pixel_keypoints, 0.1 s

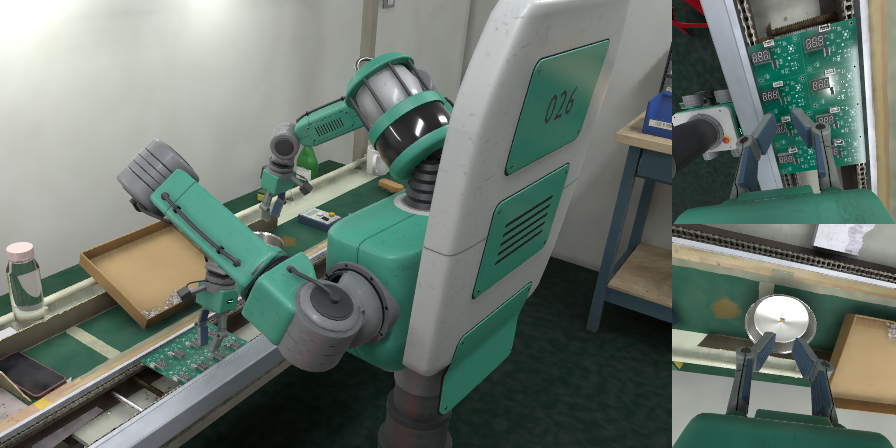R -169 -24 1855, -22 83 52, -61 30 -73, 24. L -269 252 1506, -20 96 21, -81 -29 52, 20. Base. Camera 908, 6 -91 -42

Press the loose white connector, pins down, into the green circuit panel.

R443425500 L379568483365643487379653487 B500500500
